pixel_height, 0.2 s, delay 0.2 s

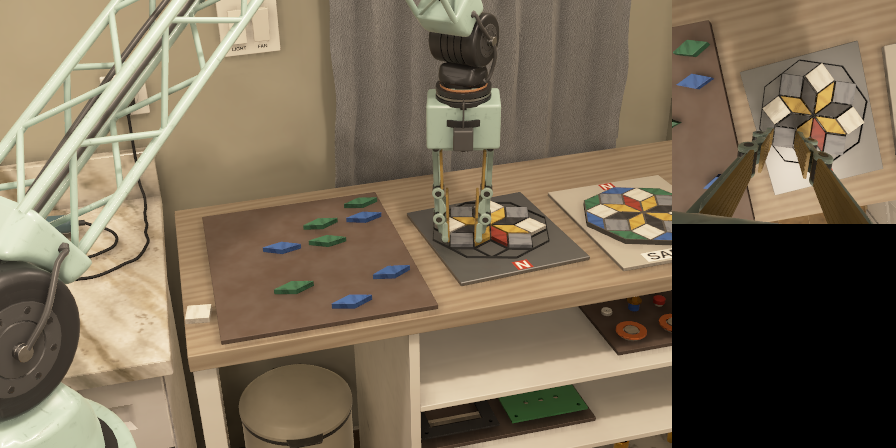R 177 749 1352, 0 100 0, 99 0 -12, 43. Camera 792, -3 48 88, 100 6 0

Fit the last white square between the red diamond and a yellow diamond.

R456213069500503500506
